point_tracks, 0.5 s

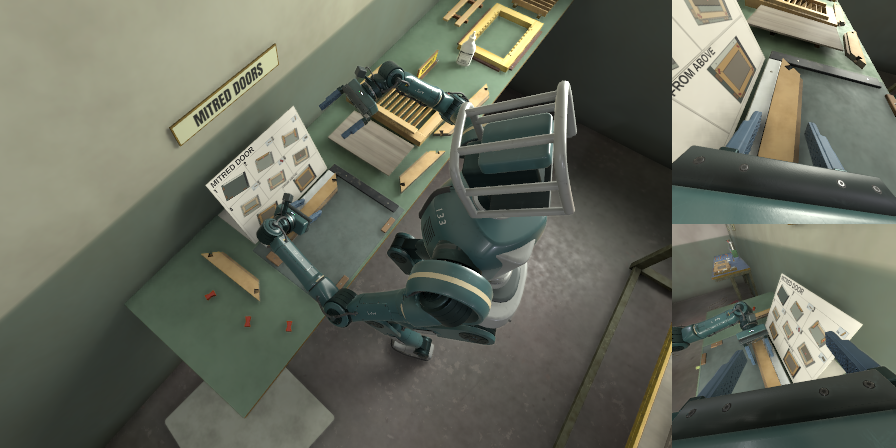R -5 -308 1119, -79 60 12, -55 -78 29, 110. L -87 -53 1253, 50 -36 78, 80 55 -26, 61. Base. Camera 1131, 1 -44 -90
0: (365.8, 93.1, 1.105)
1: (345.5, 134.8, 1.100)
2: (321.5, 103.9, 1.138)
10: (287.0, 219.9, 1.159)
11: (318.4, 213.7, 1.243)
12: (299.4, 200.5, 1.264)
base: (0.000, 0.000, 0.000)

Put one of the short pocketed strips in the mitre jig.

0: (365.7, 93.0, 1.105)
1: (345.6, 134.7, 1.100)
2: (321.5, 103.9, 1.138)
10: (285.5, 214.1, 1.123)
11: (317.9, 208.1, 1.206)
12: (298.4, 194.6, 1.227)
